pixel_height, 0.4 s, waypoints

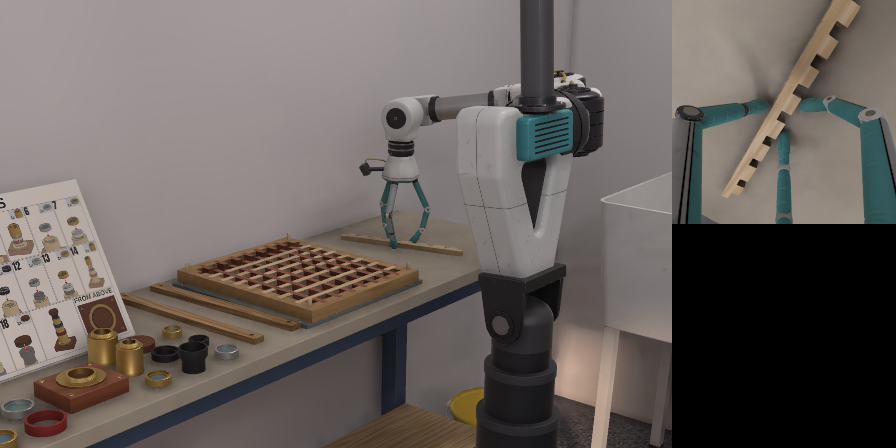R 149 677 2347, 0 100 0, 44 0 90, 42, tips 0 -28 199, 24 14 199, -24 14 199. Base. Camera 689, 0 26 97, 100 0 0

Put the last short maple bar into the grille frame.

R398240011500500500486t500507500i493496500m507497500 B500500500
